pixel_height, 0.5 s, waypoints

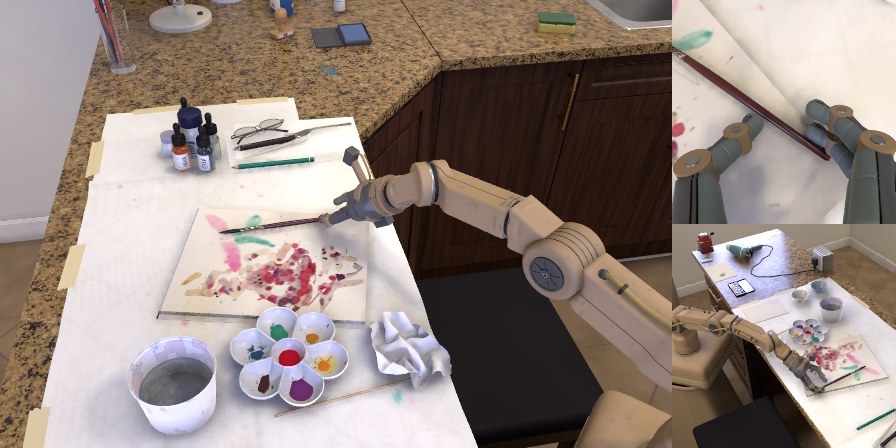R -6 662 826, -60 62 50, 65 1 76, 30, tips 0 -22 122, 10 22 123, -10 22 123. Camera 688, 0 64 77, 100 0 0

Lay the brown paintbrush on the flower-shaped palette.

R333236026483496478499t500500500i500500500m500497499
